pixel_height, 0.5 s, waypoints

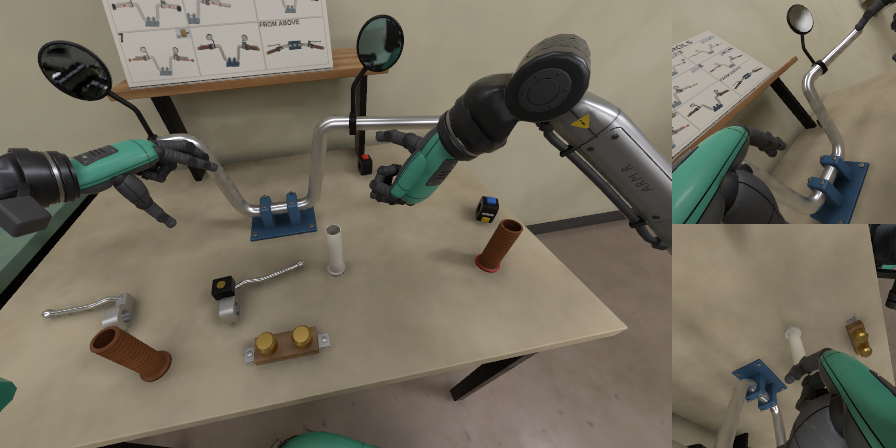R 61 219 344, -58 27 77, -9 92 -39, 53, tips 15 1 124, 15 93 125, 6 43 74, -10 40 66, -21 40 59. L -257 240 327, 26 88 38, -49 47 -74, 96, tips 15 10 124, 24 -103 125, 7 -103 125, -10 -40 66, -22 -39 60. Base. Head 14 34. Camera 460, -3 71 71, 100 5 0

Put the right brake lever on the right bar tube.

R339201217441501511501t500499500i500500500m500500500r500500500l500500500 L187191220t500500501i500500500m500499500r500500500l500500500 B500500500
